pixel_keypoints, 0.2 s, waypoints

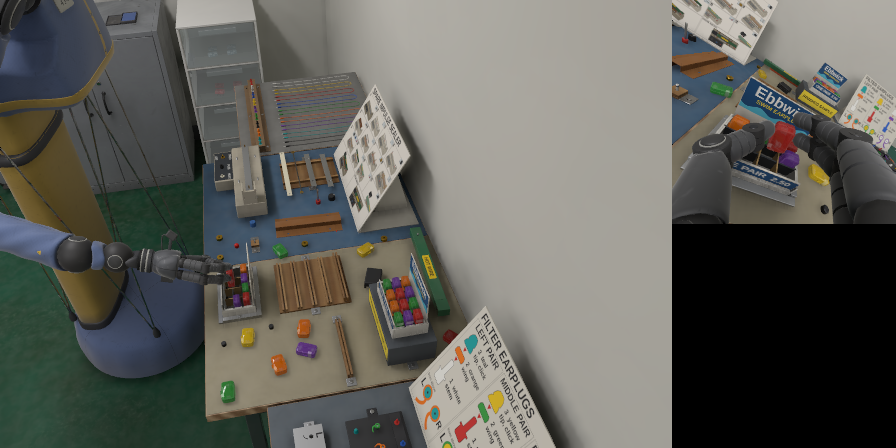R -296 119 1493, 96 13 24, 21 22 -95, 23, tips 0 -23 177, 15 21 178, -15 24 179. Base. Camera 1188, -3 -74 -67

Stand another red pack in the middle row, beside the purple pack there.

R341559502388565497388570507t500502499i500500500m500496499 B500500500
